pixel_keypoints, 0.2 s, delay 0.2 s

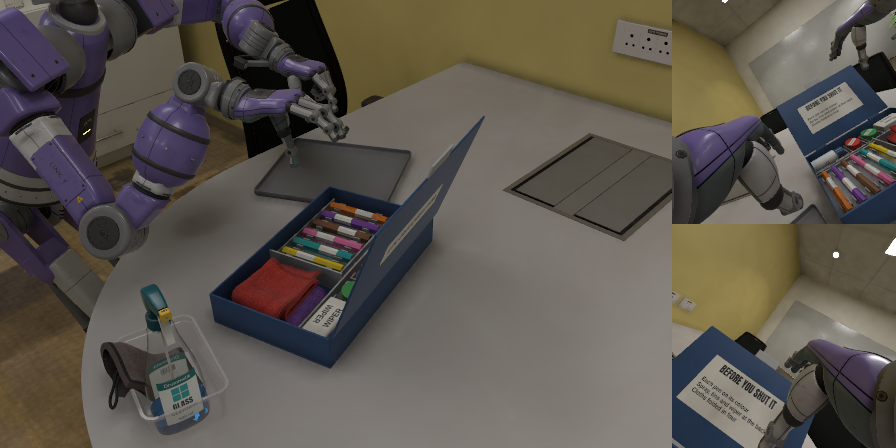R -32 -129 1126, 61 76 20, 67 -38 -64, 96, tips 15 -12 123, 21 105 124, 4 106 125, -13 105 121. L -33 -241 1467, 38 91 16, -70 17 69, 42, tips 15 -8 124, 15 -86 126, 6 -44 75, -10 -40 66. Base. Camera 847, -4 -83 -56

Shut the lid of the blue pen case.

R452282490474393491520352493t500506501i500494501m500496500r500494500 L462252500475336499493326502t500499500i500500500m500500500r500500500 B500500500
